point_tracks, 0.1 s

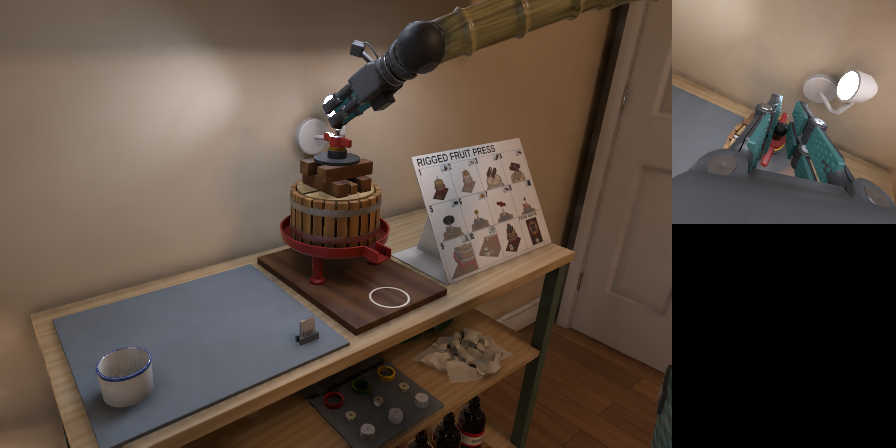R 5 -233 1013, -62 32 72, 67 -26 70, 18. Camera 1274, 3 -93 -37
0: (376.5, 80.4, 0.927)
1: (331.1, 111.9, 1.000)
2: (343.2, 110.1, 1.026)

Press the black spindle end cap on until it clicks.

0: (376.1, 84.9, 0.931)
1: (332.3, 115.7, 1.006)
2: (341.5, 114.3, 1.027)
